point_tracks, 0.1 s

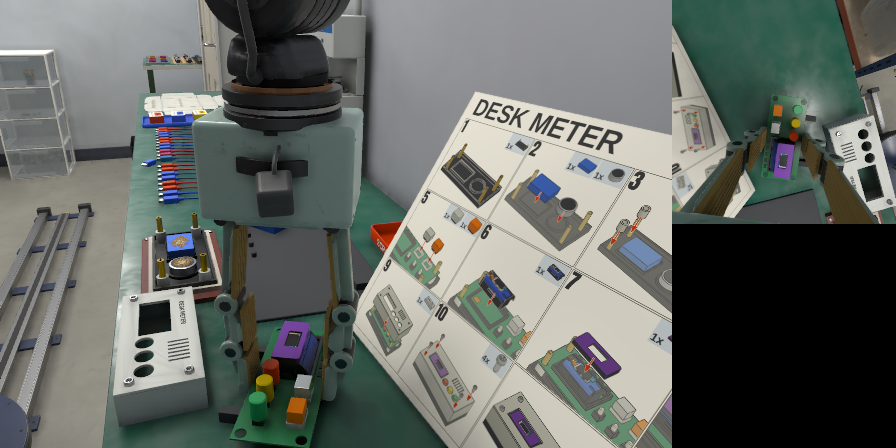R -45 135 478, -2 92 40, -99 -7 11, 67. Base. Camera 346, 1 -92 -40
0: (285.7, 252.3, 0.430)
1: (333.1, 368.5, 0.473)
2: (244.6, 359.4, 0.483)
base: (0.000, 0.000, 0.000)

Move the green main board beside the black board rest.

0: (285.5, 255.3, 0.431)
1: (331.2, 370.8, 0.474)
2: (246.3, 362.1, 0.484)
